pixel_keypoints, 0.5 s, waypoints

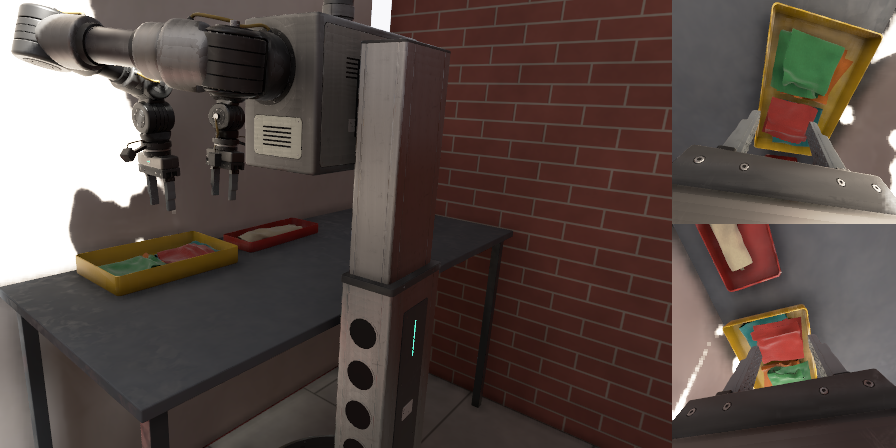R -313 -85 1305, -10 97 23, 76 22 -61, 65. L -430 -53 1163, -2 95 32, -76 -22 61, 65. Base. Camera 448, 4 -97 -25

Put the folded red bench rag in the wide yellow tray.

R423372516405426528431442518 L329377454317442465343462450 B500500500
